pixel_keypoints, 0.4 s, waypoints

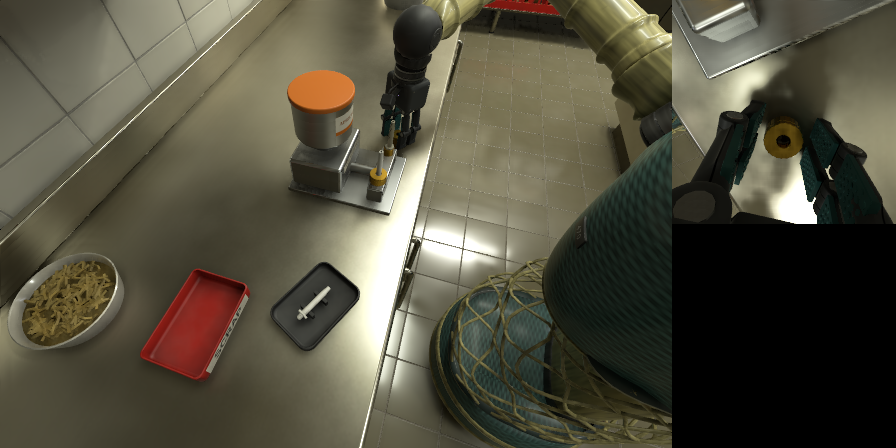R 153 -223 769, 2 56 83, -53 -70 48, 46. Camera 536, -2 -56 -83

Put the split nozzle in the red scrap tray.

R571283473572366477554342478
